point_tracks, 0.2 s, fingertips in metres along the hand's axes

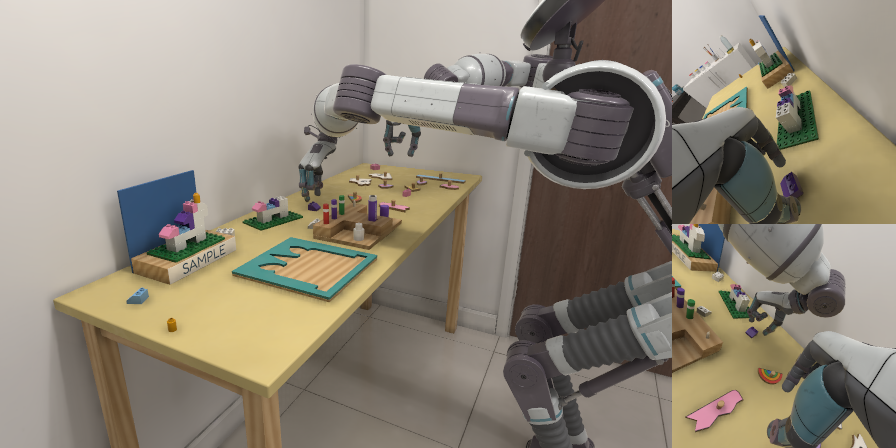R 215 -244 1493, 1 94 34, -98 -5 17, 27, tips 21 25 154, 22 90 155, 9 55 93. L -77 -101 1472, 1 94 34, 43 -31 85, 28, tips 21 -24 153, 22 -92 155, 9 -54 93. Base. Camera 461, -1 -94 -34
0: (401.1, 112.9, 1.453)
1: (406.7, 150.0, 1.490)
2: (392.5, 149.6, 1.497)
3 thumb: (0.021, 0.025, 0.154)
4 index: (0.022, 0.090, 0.155)
5 middle: (0.009, 0.055, 0.093)
10: (310.4, 155.9, 1.431)
11: (314.9, 190.4, 1.492)
12: (307.9, 194.1, 1.451)
13 thumb: (0.021, -0.024, 0.153)
14 index: (0.022, -0.092, 0.155)
15 middle: (0.009, -0.054, 0.093)
base: (0.000, 0.000, 0.000)

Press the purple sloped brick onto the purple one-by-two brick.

0: (401.1, 112.9, 1.453)
1: (406.6, 150.0, 1.490)
2: (392.5, 149.6, 1.497)
4 index: (0.022, 0.091, 0.155)
10: (310.0, 161.5, 1.433)
11: (314.0, 195.9, 1.491)
12: (308.1, 199.2, 1.456)
13 thumb: (0.021, -0.030, 0.152)
14 index: (0.022, -0.086, 0.154)
15 middle: (0.009, -0.054, 0.092)
